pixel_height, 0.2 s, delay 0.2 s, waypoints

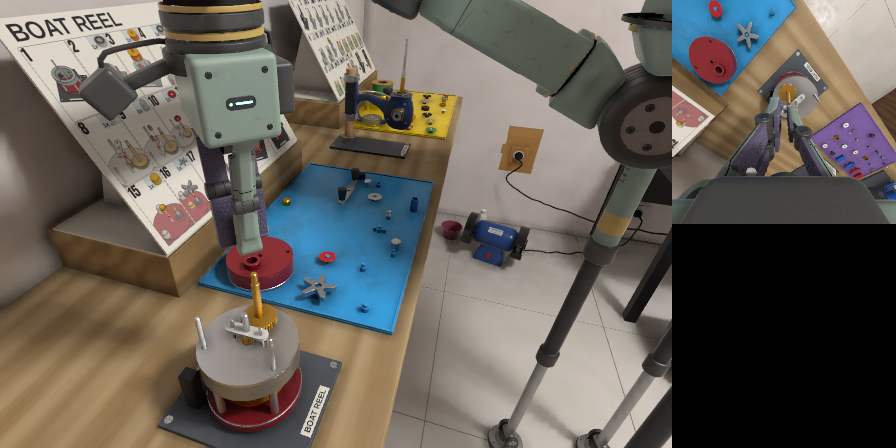R -76 193 283, 1 100 1, 47 0 -88, 7. Camera 387, 1 55 84, 100 -1 0

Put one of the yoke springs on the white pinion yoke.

R218259178499514501493
